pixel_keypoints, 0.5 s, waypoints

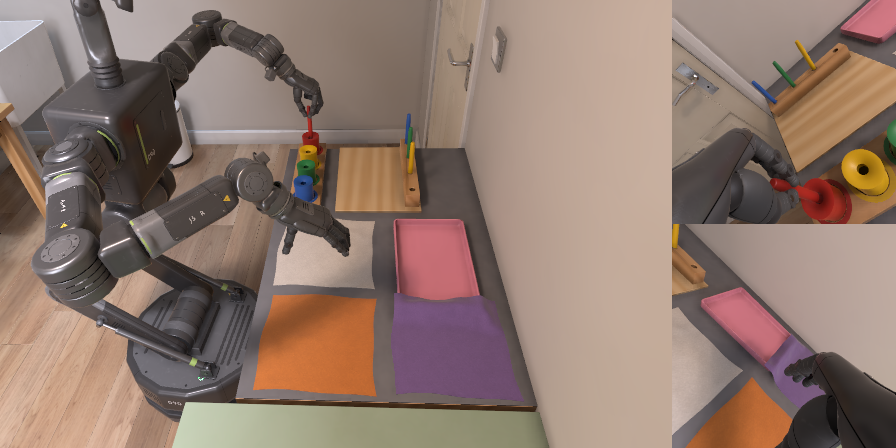R -44 46 967, 4 74 67, 99 -11 6, 96, tips 15 -12 123, 21 106 124, 4 106 125, -13 107 122, -28 104 102. L -86 -350 1479, 3 72 69, -100 -2 6, 3, tips 16 -37 124, 24 -51 125, 7 -58 125, -10 -43 56, -22 -42 51. Base. Camera 891, -4 -74 -67

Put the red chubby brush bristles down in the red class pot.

R473465500450536500506527500t500500500i500500500m500500500r500500500l500500500 L470292511470343511474343511t502484494i498505498m499511495r500500499l501500500 B500501500
